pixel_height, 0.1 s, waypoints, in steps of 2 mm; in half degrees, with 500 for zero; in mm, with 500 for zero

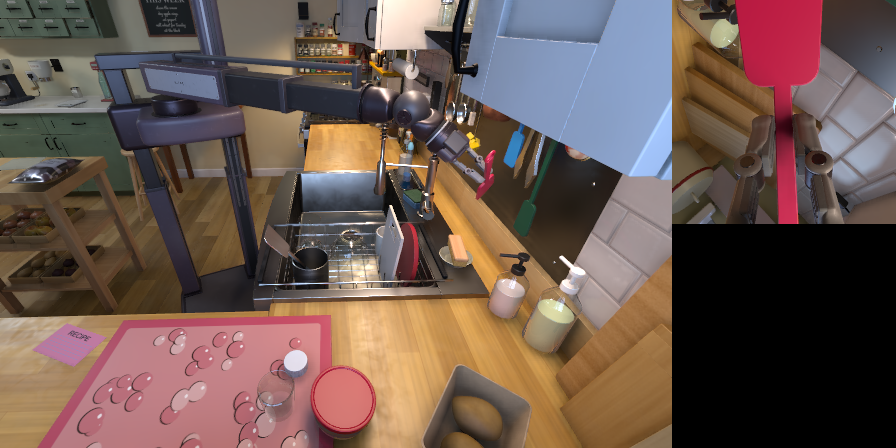R 299 258 585, 75 57 -34, 66 -70 28, 11. Camera 1517, 0 55 84, 100 0 0

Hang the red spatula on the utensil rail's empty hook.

R484160636480481499490
